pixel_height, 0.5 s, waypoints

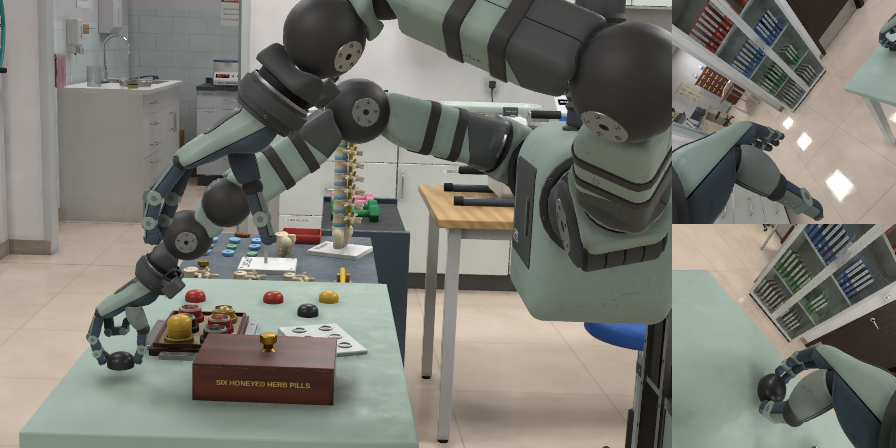R -293 450 1295, 1 100 1, -100 1 5, 34, tips 12 14 104, 20 62 105, 5 60 105, -8 34 55. L -106 174 843, 0 100 0, 100 0 -4, 81, tips 13 10 103, 18 -89 104, 3 -89 105, -11 -90 102. Base. Camera 482, 1 19 98, 100 -3 0

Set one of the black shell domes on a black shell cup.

R169299096500537500482t500511499i500495500m500497499r500500497 L213231309500500500500 B500500500
